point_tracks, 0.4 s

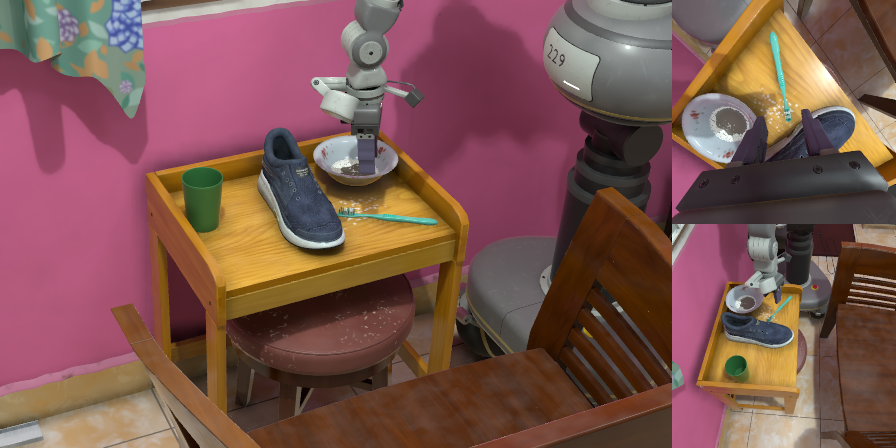R 58 -118 2022, 4 84 54, -10 54 -83, 48. Camera 1641, 5 -83 -55
0: (365.3, 97.9, 1.957)
1: (368.7, 148.6, 2.050)
2: (365.7, 167.3, 1.993)

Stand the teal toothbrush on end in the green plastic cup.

0: (364.3, 118.9, 1.980)
1: (367.6, 168.1, 2.073)
2: (364.6, 187.1, 2.016)
